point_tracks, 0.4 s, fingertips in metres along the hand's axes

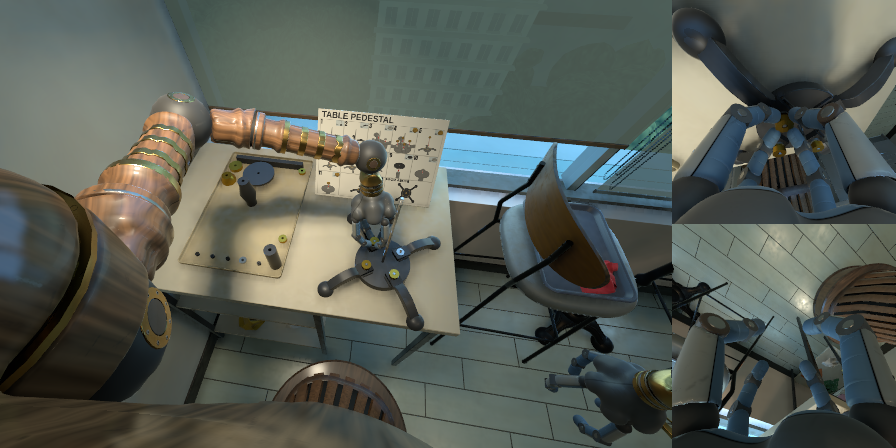R 558 394 659, 0 55 84, -95 -26 17, 80, tips 0 -50 179, 50 0 179, 0 50 179, -50 0 179. L 119 47 889, 12 75 65, 87 -39 29, 26, tips 0 23 180, 21 1 178, -1 -22 178, -23 -2 179. Base. Camera 1701, 0 -55 -84
0: (621.1, 391.1, 0.558)
1: (601.5, 402.0, 0.650)
2: (554.1, 386.3, 0.667)
3 thumb: (0.000, -0.050, 0.179)
4 index: (0.050, 0.000, 0.179)
5 middle: (0.000, 0.050, 0.179)
6 ring: (-0.050, 0.000, 0.179)
10: (371.9, 207.6, 0.812)
11: (379.4, 235.0, 0.896)
12: (367.2, 241.0, 0.883)
13 thumb: (0.000, 0.023, 0.180)
14 index: (0.021, 0.001, 0.178)
15 middle: (-0.001, -0.022, 0.178)
16 ring: (-0.023, -0.002, 0.179)
base: (0.000, 0.000, 0.000)

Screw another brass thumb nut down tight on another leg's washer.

0: (621.2, 391.1, 0.558)
1: (601.6, 402.0, 0.650)
2: (554.3, 386.3, 0.667)
10: (372.0, 208.2, 0.813)
11: (380.3, 235.1, 0.898)
12: (366.4, 241.9, 0.883)
13 thumb: (0.000, 0.025, 0.180)
14 index: (0.023, 0.001, 0.178)
15 middle: (-0.001, -0.026, 0.178)
16 ring: (-0.026, -0.002, 0.179)
